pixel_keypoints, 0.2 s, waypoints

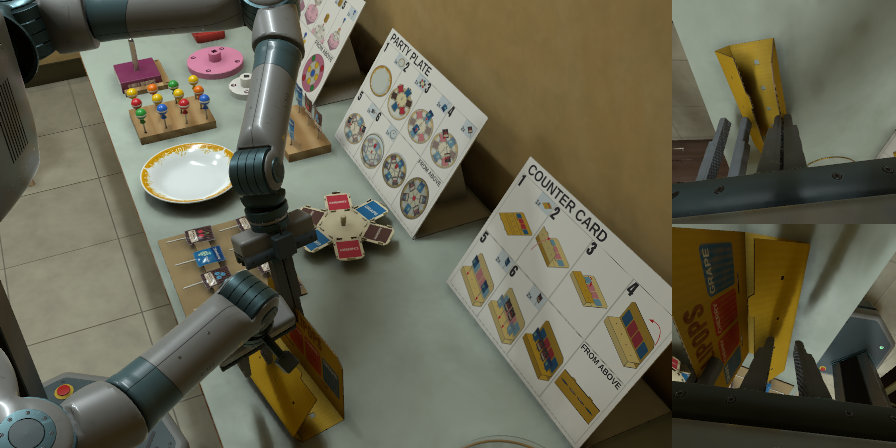R -132 228 1283, -4 47 88, -83 47 -29, 30. L -70 150 1308, 21 90 39, 84 -37 40, 1. Base. Camera 1091, -1 -76 -65

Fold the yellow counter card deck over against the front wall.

R412666495428691495400717494 L441539502460631501452637502 B500500500
